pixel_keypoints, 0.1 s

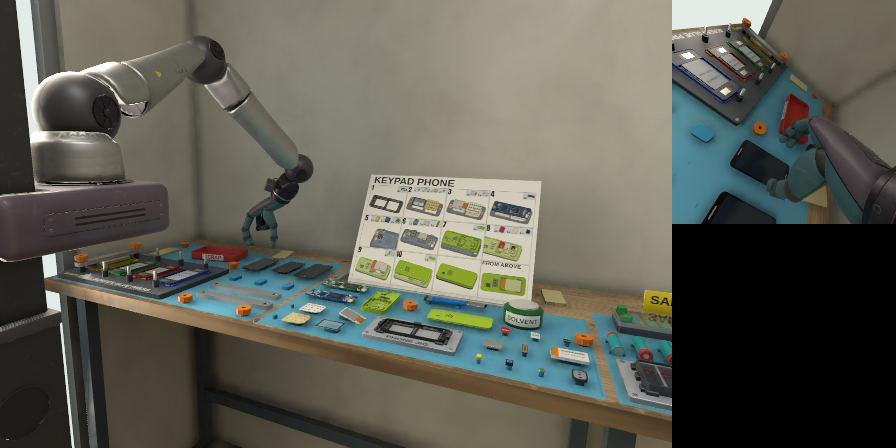R -210 50 1201, -1 98 17, -91 -8 40, 57, tips 15 11 124, 24 83 125, 6 83 125, -10 40 66, -21 39 60. Base. Camera 1130, 2 -99 -17

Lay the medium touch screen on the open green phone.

R424465499438530498412526500t500500500i500500500m499501500r500500500l500500500 B500500500
